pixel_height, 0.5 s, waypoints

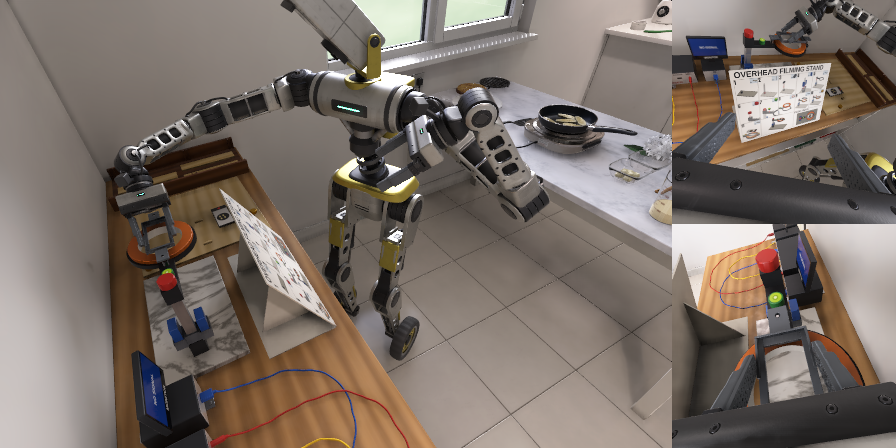R -478 581 684, 34 67 -66, -89 -1 -46, 65. L 76 403 666, -80 59 9, 6 -8 100, 110. Base. Camera 849, -3 64 77, 100 5 0

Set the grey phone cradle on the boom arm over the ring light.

R158239257500500500492 B500500500
